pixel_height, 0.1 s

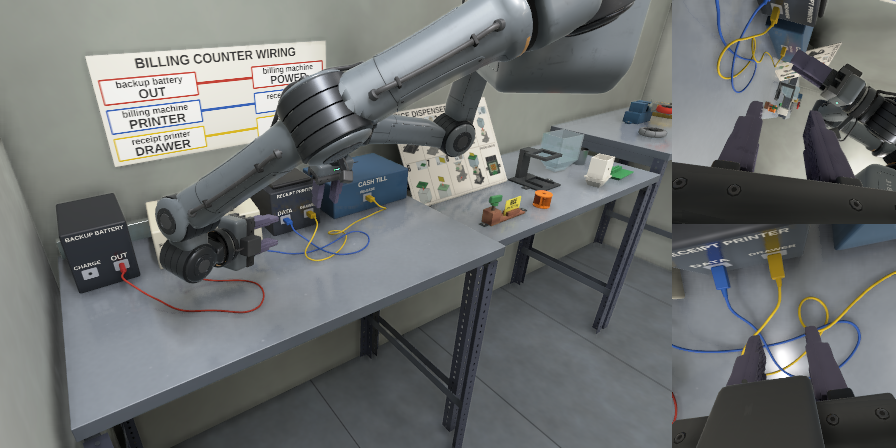R -32 438 970, -16 96 24, 85 1 53, 40. L -142 417 767, 51 22 83, 8 -97 21, 40. Base. Camera 560, -1 46 89, 100 1 0

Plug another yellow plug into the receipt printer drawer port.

done
